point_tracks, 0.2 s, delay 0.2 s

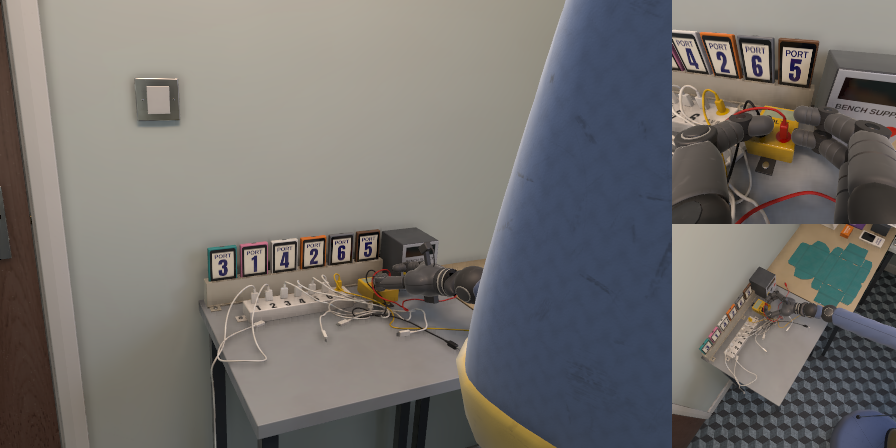R 127 125 1367, -57 1 82, 81 -13 57, 21, tips 0 -24 158, 15 20 160, -15 20 160. Base. Camera 602, 4 -95 -31
0: (423.0, 278.7, 1.268)
1: (381.3, 276.7, 1.355)
2: (394.5, 273.5, 1.379)
3: (0.000, -0.024, 0.158)
4: (0.015, 0.020, 0.160)
5: (-0.015, 0.020, 0.160)
base: (0.000, 0.000, 0.000)

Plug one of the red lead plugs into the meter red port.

0: (425.9, 279.9, 1.260)
1: (385.5, 277.6, 1.350)
2: (395.4, 275.2, 1.368)
3: (0.000, -0.016, 0.155)
4: (0.015, 0.015, 0.158)
5: (-0.015, 0.015, 0.158)
